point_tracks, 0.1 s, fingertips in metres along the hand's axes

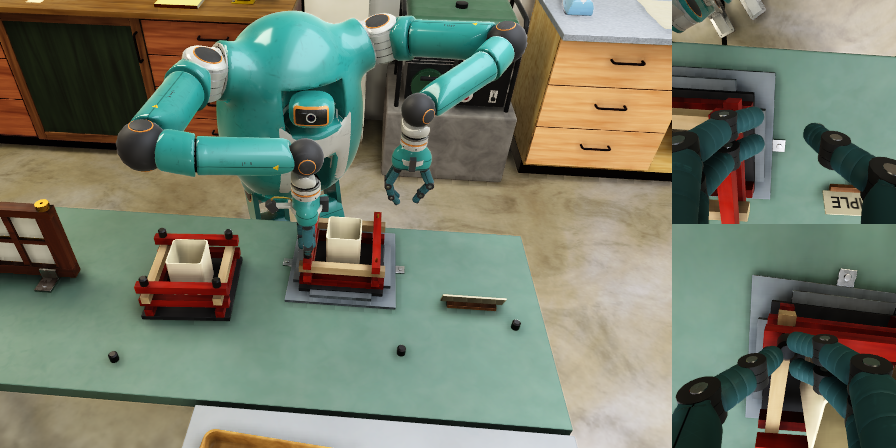R -63 49 1183, -2 75 66, -9 -66 75, 3, tips 0 -9 146, 12 10 147, -12 11 147. L 171 -66 1304, -2 76 65, 100 6 -4, 29, tips 0 24 145, 12 -23 147, -12 -23 147. Base. Camera 945, 1 -76 -65
0: (305.3, 202.8, 1.104)
1: (306.5, 248.9, 1.174)
2: (306.0, 241.6, 1.192)
3 thumb: (0.000, -0.009, 0.146)
4 index: (0.012, 0.010, 0.147)
5 middle: (-0.012, 0.011, 0.147)
10: (411.2, 154.0, 1.226)
11: (415.8, 196.4, 1.303)
12: (395.4, 195.1, 1.305)
13 thumb: (0.000, 0.024, 0.145)
14 index: (0.012, -0.023, 0.147)
15 middle: (-0.012, -0.023, 0.147)
base: (0.000, 0.000, 0.000)

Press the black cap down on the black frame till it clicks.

0: (305.3, 202.8, 1.104)
1: (306.5, 248.4, 1.176)
2: (306.0, 242.1, 1.191)
3 thumb: (0.000, -0.005, 0.146)
4 index: (0.012, 0.005, 0.147)
5 middle: (-0.012, 0.006, 0.147)
10: (411.2, 154.0, 1.226)
11: (415.8, 196.4, 1.303)
12: (395.4, 195.2, 1.305)
